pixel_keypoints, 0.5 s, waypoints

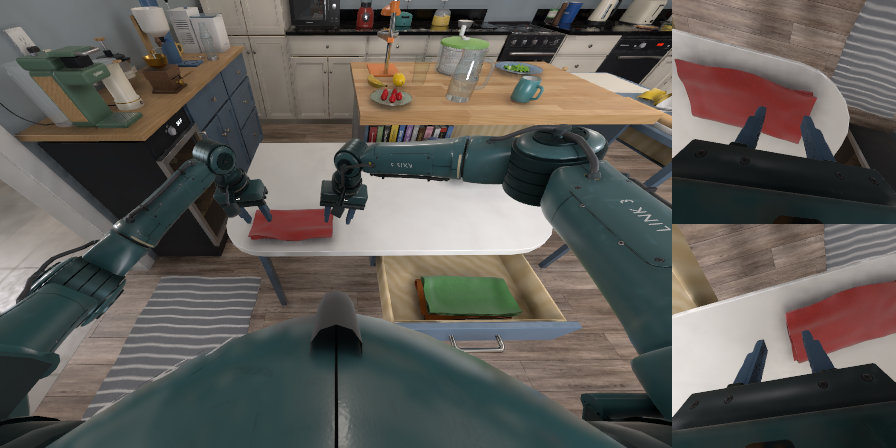R 5 -16 628, -14 57 81, -99 -9 -11, 50. L -217 -18 625, 14 57 81, -99 9 11, 50. Base. Head 0 49. Camera 1340, 0 -66 -75

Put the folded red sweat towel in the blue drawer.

R496440583502484571479480572 L400439580409483568431479569 B500500500
